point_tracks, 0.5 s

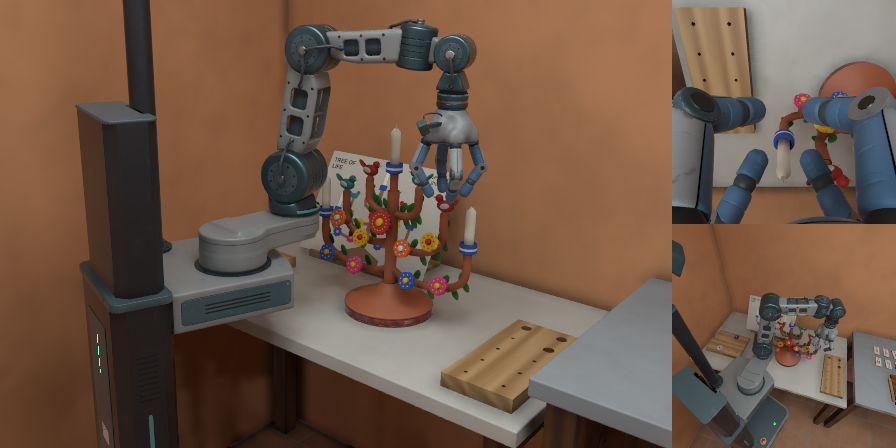R 218 -69 1437, -1 95 30, -8 -30 95, 49, tips 0 -34 158, 34 0 158, 0 34 158, -34 0 157. Base. Camera 712, 2 -95 -30
0: (449.7, 127.5, 1.400)
1: (449.9, 192.7, 1.404)
2: (442.0, 183.6, 1.470)
3: (0.000, -0.034, 0.158)
4: (0.034, 0.000, 0.158)
5: (0.000, 0.034, 0.158)
6: (-0.034, 0.000, 0.157)
base: (0.000, 0.000, 0.000)

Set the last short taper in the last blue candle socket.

0: (449.9, 127.6, 1.399)
1: (449.9, 192.9, 1.403)
2: (441.9, 183.8, 1.469)
